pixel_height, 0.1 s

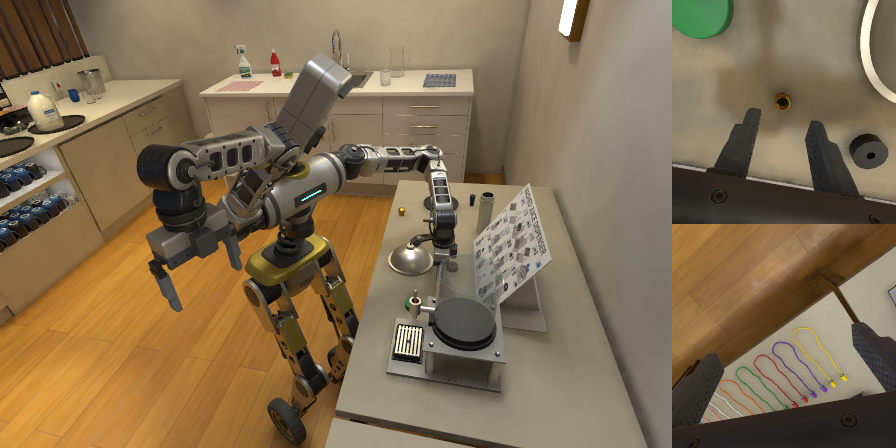R -249 426 496, 0 100 0, 63 0 77, 110. L 271 869 986, 0 100 0, 25 0 97, 40. Base. Camera 941, -4 55 83, 100 8 0

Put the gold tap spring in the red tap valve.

L439273068 B500500500
